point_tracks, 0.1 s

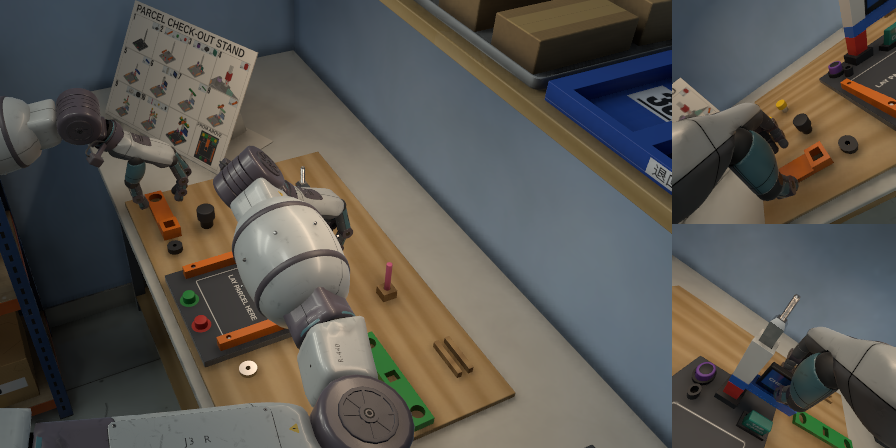R -32 43 1322, 5 73 68, 87 -36 33, 6, tips 23 44 153, 30 71 154, 6 70 154. L -373 -59 1566, 0 75 66, -90 29 -32, 53, tips 21 -22 153, 30 -94 155, 6 -95 155. Base. Camera 1057, 3 -76 -65
0: (312.9, 196.3, 1.241)
1: (310.9, 249.6, 1.318)
2: (323.8, 244.1, 1.326)
3: (0.023, 0.044, 0.153)
4: (0.030, 0.071, 0.154)
5: (0.006, 0.070, 0.154)
10: (149.9, 149.2, 1.486)
11: (142.7, 200.0, 1.554)
12: (176.1, 190.4, 1.578)
13: (0.021, -0.022, 0.153)
14: (0.030, -0.094, 0.155)
15: (0.006, -0.095, 0.155)
base: (0.000, 0.000, 0.000)

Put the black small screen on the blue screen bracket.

0: (314.2, 198.0, 1.245)
1: (312.7, 250.8, 1.322)
2: (322.5, 246.8, 1.329)
3: (0.024, 0.063, 0.147)
4: (0.030, 0.060, 0.150)
5: (0.006, 0.063, 0.151)
10: (149.8, 149.2, 1.486)
11: (142.7, 200.0, 1.554)
12: (176.1, 190.4, 1.577)
13: (0.022, -0.022, 0.153)
